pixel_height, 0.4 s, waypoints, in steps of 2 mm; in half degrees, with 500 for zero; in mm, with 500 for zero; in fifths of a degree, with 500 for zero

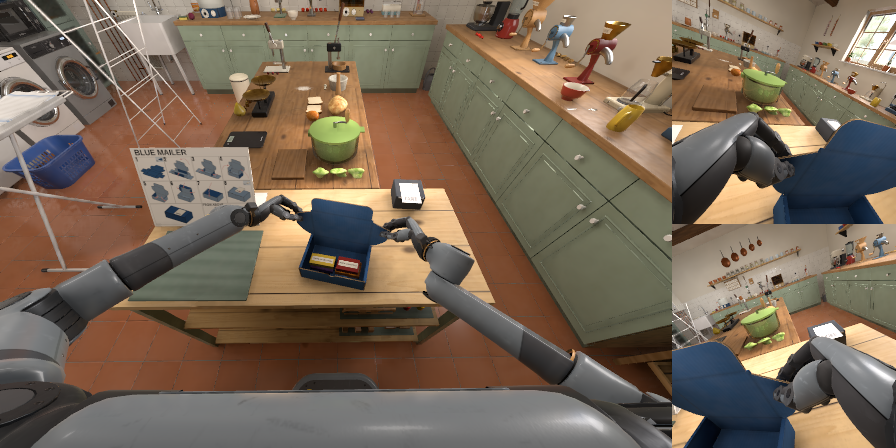R 151 557 410, -76 57 31, 37 0 93, 0, tips 17 39 124, 24 54 124, 6 54 125, -13 42 57. L -121 557 475, 82 57 -6, -7 0 -100, 0, tips 17 -39 124, 24 -53 125, 6 -55 125, -13 -42 57. Head -1 52. Camera 1501, 0 78 62, 100 0 0

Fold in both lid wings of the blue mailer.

R383233471500527500500t501511496i500497499m500493497r500499500 L298216472500474499500t502487496i499507497m500505497r500501501
